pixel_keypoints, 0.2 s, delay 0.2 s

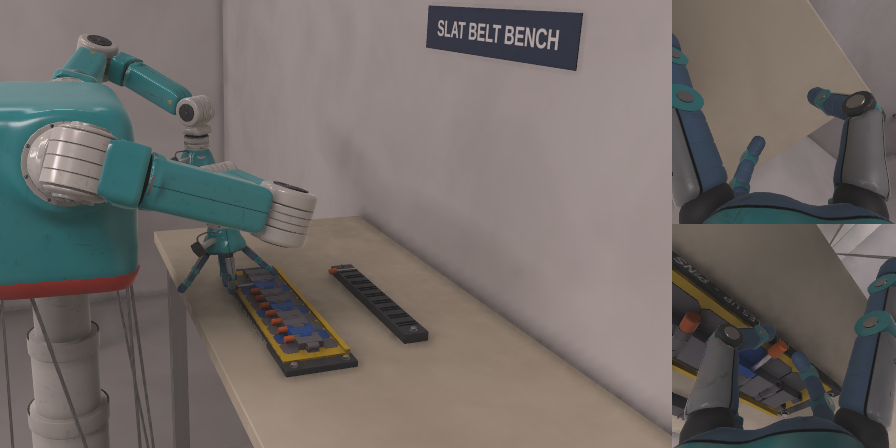R -213 121 1523, 5 95 32, -35 -28 90, 27, tips 0 -20 123, 93 0 112, 0 20 123, -94 0 111. L -330 -58 1837, -2 96 29, -93 8 -35, 62, tips 0 37 123, 97 0 108, 0 -38 123, -96 0 108. Base. Camera 586, 3 -96 -29

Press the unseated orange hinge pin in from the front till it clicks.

R383504492390598485386586490t500500500i504500496m500500500r497500498 Lt500500500i500500500m500500500r500500500
